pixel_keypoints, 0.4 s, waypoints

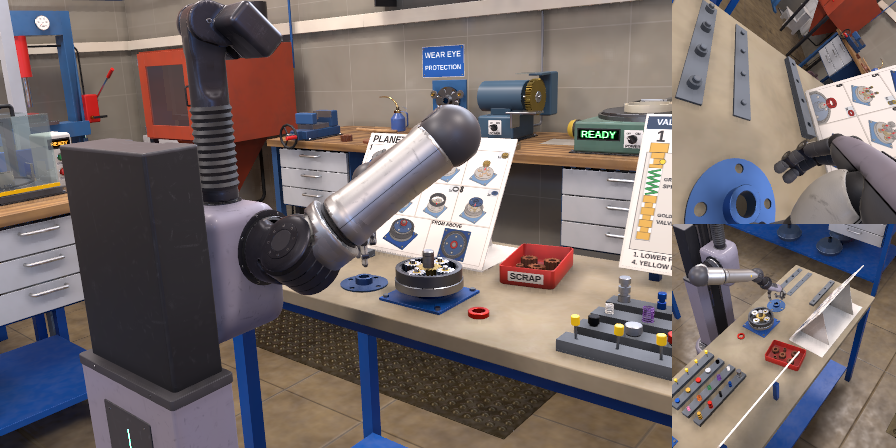R 56 68 1383, 6 97 24, -7 -23 97, 48, tips 13 9 105, 20 69 105, 5 70 105, -8 34 56. Base. Camera 1268, -6 -97 -24

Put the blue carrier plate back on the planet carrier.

R524493507528585505525568509t500500500m500499500r500500500 B500500500
